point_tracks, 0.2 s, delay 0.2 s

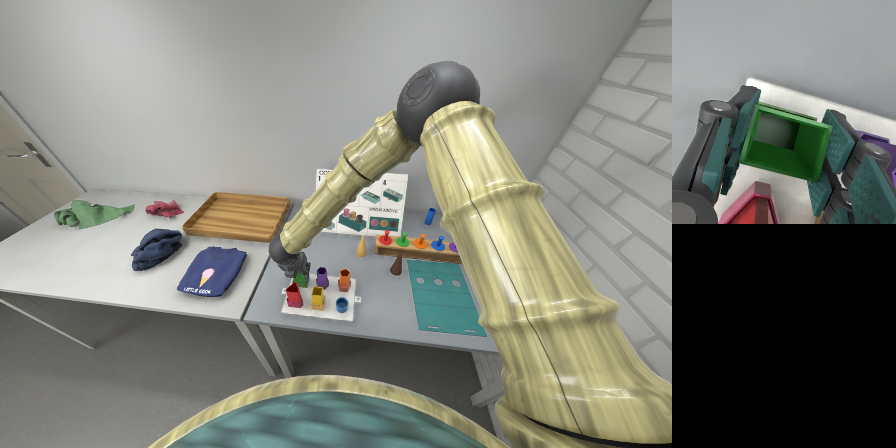R -136 175 834, 4 45 89, 99 9 -8, 46. Base. Camera 1569, 0 -75 -66
0: (291.7, 260.3, 0.727)
1: (289.8, 269.2, 0.837)
2: (307.0, 271.0, 0.831)
base: (0.000, 0.000, 0.000)

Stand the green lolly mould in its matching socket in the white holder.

0: (292.1, 260.5, 0.727)
1: (287.3, 268.8, 0.838)
2: (309.6, 271.3, 0.831)
